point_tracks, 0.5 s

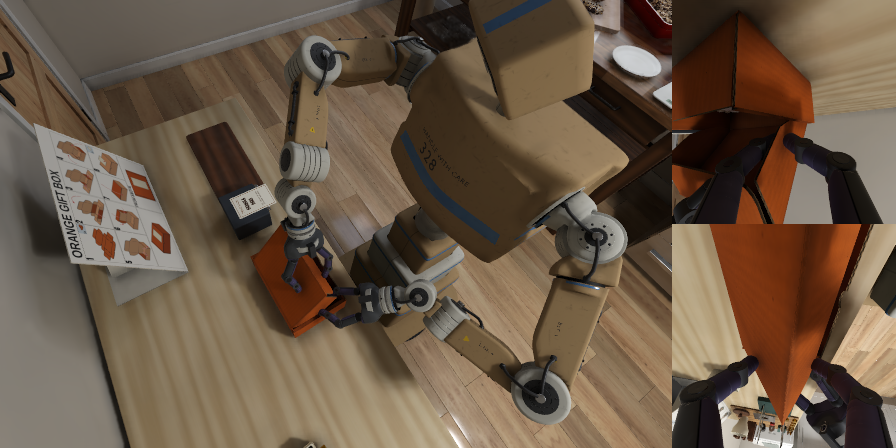R -59 133 799, 9 79 60, 82 -40 40, 57, tips 0 -36 146, 0 37 147. L -29 207 819, -92 21 34, 4 88 -47, 0, tips 0 7 145, 0 -9 147. Base. Camera 1781, 6 -47 -88
0: (302.6, 240.5, 0.726)
1: (295.9, 286.6, 0.783)
2: (323.5, 271.6, 0.814)
3: (0.000, -0.036, 0.146)
4: (0.000, 0.037, 0.147)
10: (369.9, 301.2, 0.779)
11: (323.1, 312.1, 0.814)
12: (322.9, 303.8, 0.824)
13: (0.000, 0.007, 0.145)
14: (0.000, -0.009, 0.147)
base: (0.000, 0.000, 0.000)

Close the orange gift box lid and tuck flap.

0: (306.5, 240.4, 0.737)
1: (298.0, 286.2, 0.792)
2: (323.6, 272.9, 0.824)
3: (0.000, -0.035, 0.146)
4: (0.000, 0.033, 0.147)
10: (398.7, 304.6, 0.775)
11: (350.5, 318.2, 0.808)
12: (349.8, 304.3, 0.823)
13: (0.000, 0.014, 0.145)
14: (0.000, -0.016, 0.147)
